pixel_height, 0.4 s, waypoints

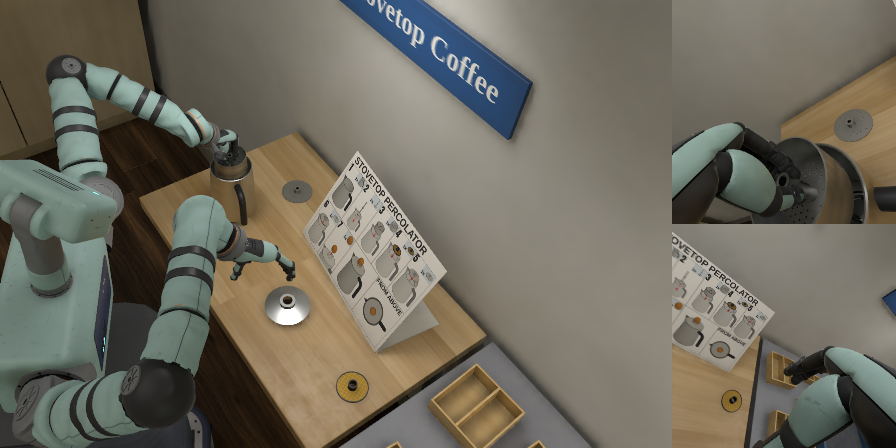R -71 953 654, 0 100 0, 99 0 13, 81, tips 13 -10 103, 18 89 104, 3 90 105. L -201 1192 1190, 5 100 1, -52 3 -85, 6, tips 12 -29 105, 18 -47 106, 3 -48 105. Base. Camera 1390, 5 77 63, 100 -7 0

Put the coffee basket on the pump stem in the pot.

R261273436 L230169153500500500494t503485495i499511496m500503499 B500500500
